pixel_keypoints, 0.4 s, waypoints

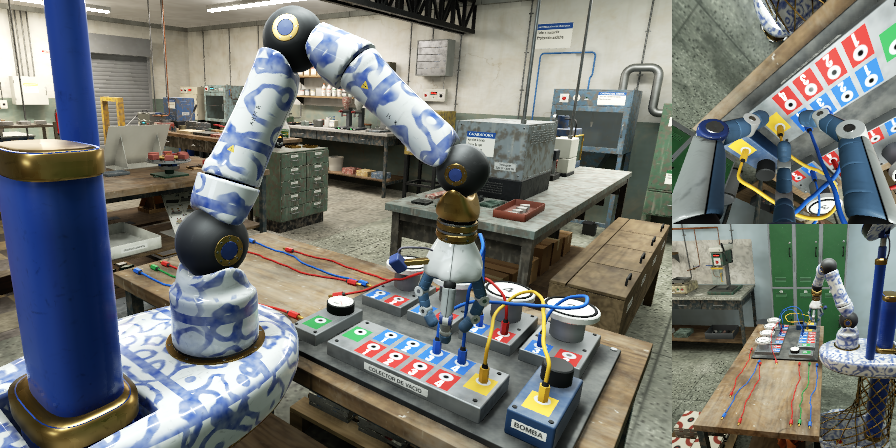R 177 161 766, -1 95 32, 31 -30 90, 40, tips 0 -28 146, 24 14 146, -24 14 147. Base. Camera 1363, 3 -96 -26

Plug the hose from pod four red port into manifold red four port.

R554521592527627576546615570t500501500i501501500m500500500
